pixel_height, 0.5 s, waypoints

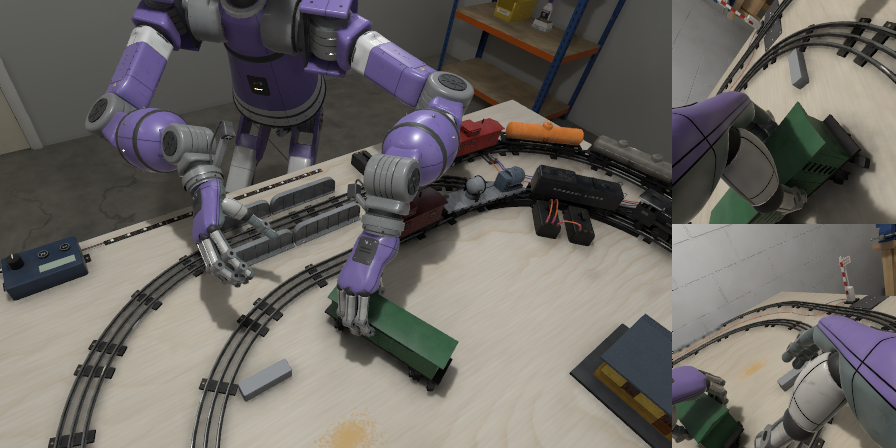R -88 513 453, 78 55 -28, -29 -8 -95, 82, tips 15 -2 124, 21 95 125, 4 96 125, -12 96 122. L 92 586 399, 27 94 -21, 61 0 79, 46, tips 16 -16 124, 21 -77 125, 4 -77 125, -13 -77 122. Camera 642, 5 70 72, 100 -7 0

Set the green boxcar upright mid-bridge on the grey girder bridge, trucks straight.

R258251130500500500499t500500500i500499500m500500500r500500500 L337306056500472501486t501474494i500514497m500508498r500503499
